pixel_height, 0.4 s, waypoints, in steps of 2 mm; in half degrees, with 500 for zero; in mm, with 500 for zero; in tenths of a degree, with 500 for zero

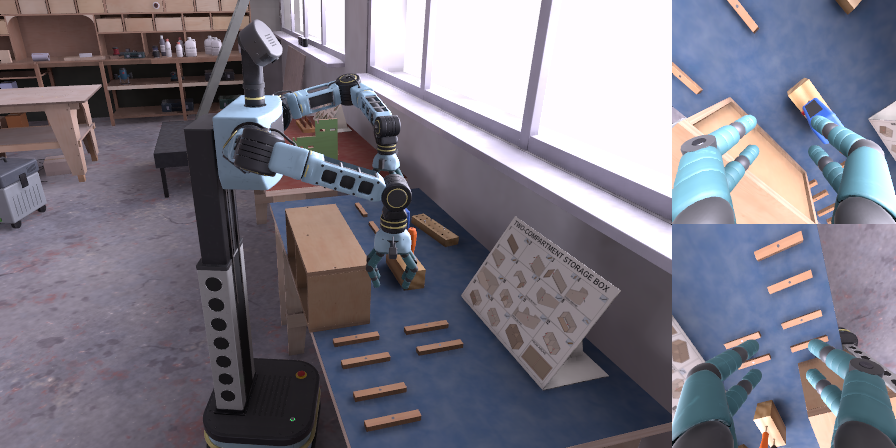R 127 621 997, 0 100 0, -100 0 9, 50, tips 19 -34 131, 19 33 131, -19 33 131, -19 -33 131. L 162 611 1535, 0 100 -1, 89 -1 -45, 56, tips 18 36 131, 19 -36 131, -19 -36 131, -19 36 131. Base. Camera 1735, 0 43 90, 100 1 0

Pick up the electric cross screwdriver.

R390277558501501501501t500500500i500500500m500500500r500499500 L384190563500500500499t500500500i500500500m500499500r500500500 B553490464
